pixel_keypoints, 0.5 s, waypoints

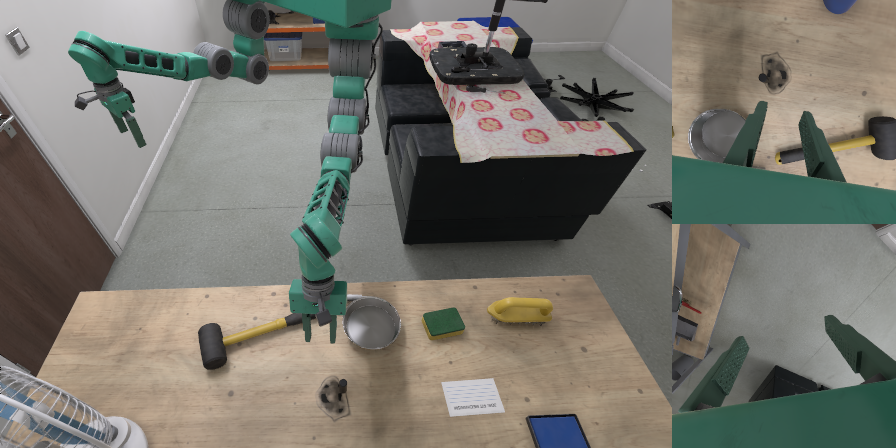R -612 -266 1103, 1 68 73, -74 -49 47, 104. L -33 247 792, 2 89 46, -100 -3 9, 42. Base. Camera 908, -1 -68 -73

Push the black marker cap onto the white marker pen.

R278311500306378500287355500 L505632492491703478520702486 B500500500
